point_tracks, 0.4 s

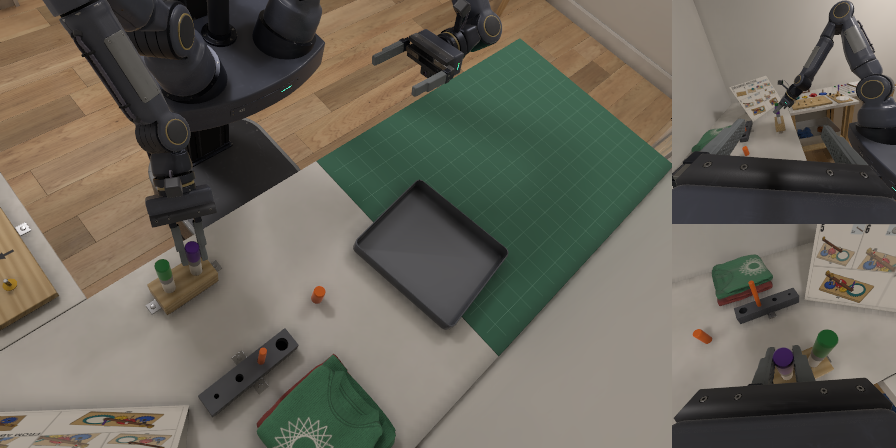R -260 58 857, 14 95 29, -91 24 -33, 24. L 119 -292 912, -81 49 -31, -58 -65 49, 110. Base. Camera 1726, 18 -47 -86
0: (176.8, 191.2, 0.822)
1: (204.8, 251.6, 0.864)
2: (180.5, 257.9, 0.850)
10: (442.2, 49.3, 0.949)
11: (375.6, 56.5, 0.943)
12: (418.8, 89.7, 0.880)
base: (0.000, 0.000, 0.000)

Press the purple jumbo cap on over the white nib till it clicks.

0: (176.9, 191.2, 0.821)
1: (208.2, 250.4, 0.867)
2: (177.0, 258.5, 0.849)
10: (442.2, 49.4, 0.949)
11: (375.6, 56.7, 0.944)
12: (418.8, 89.7, 0.880)
